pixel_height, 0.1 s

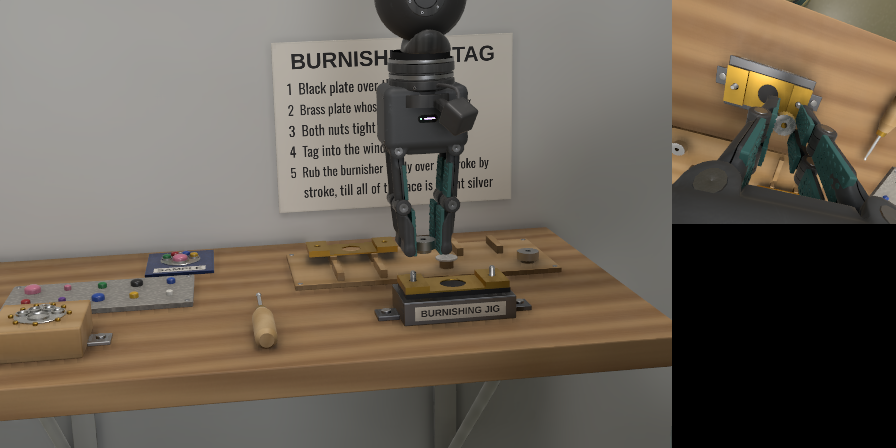R 78 253 967, 0 100 0, -99 0 -12, 22. Camera 334, -1 24 97, 100 3 0

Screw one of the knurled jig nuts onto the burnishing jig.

R413242074499500501491
